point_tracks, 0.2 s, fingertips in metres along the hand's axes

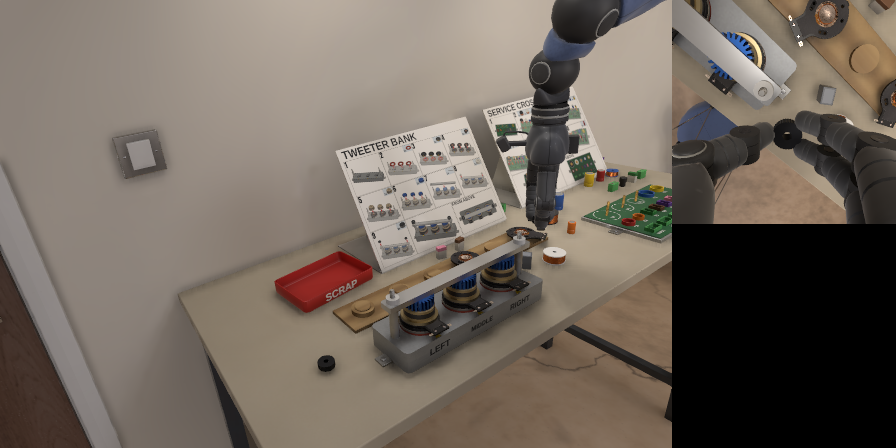R 391 -17 844, 10 91 40, 34 -41 85, 18, tips 0 -21 176, 15 20 178, -15 21 177. Base. Camera 1382, -11 -91 -40
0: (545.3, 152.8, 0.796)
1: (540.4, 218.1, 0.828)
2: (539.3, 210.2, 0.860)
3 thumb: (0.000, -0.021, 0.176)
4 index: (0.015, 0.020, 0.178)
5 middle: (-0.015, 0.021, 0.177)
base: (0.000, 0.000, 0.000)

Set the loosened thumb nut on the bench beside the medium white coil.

0: (559.6, 162.0, 0.815)
1: (552.0, 223.6, 0.855)
2: (556.4, 219.2, 0.870)
3 thumb: (0.000, -0.010, 0.172)
4 index: (0.015, 0.011, 0.175)
5 middle: (-0.015, 0.011, 0.174)
